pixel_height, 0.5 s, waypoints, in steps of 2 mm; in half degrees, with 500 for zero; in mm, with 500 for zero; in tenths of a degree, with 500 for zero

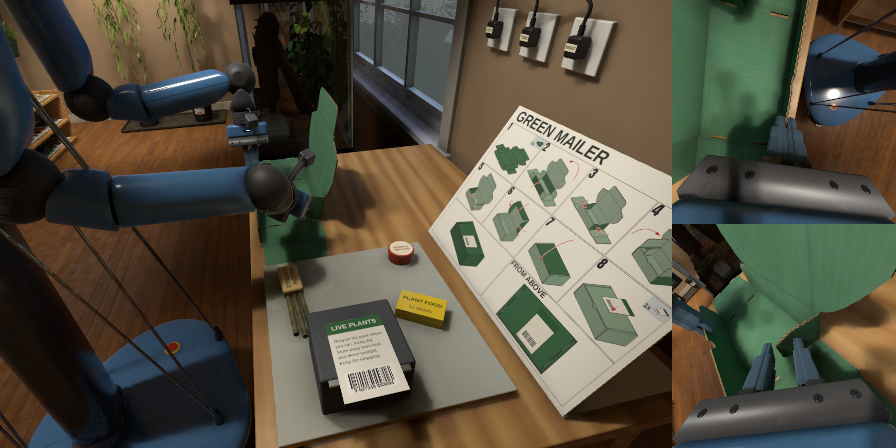R -100 424 707, 10 61 78, 90 28 -33, 28. L -220 417 853, 5 96 -26, -98 0 -20, 3. Base. Camera 1239, -2 56 83, 100 3 0

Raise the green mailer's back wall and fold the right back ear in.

R299187415499500508499 L253173410500500501497 B500500500
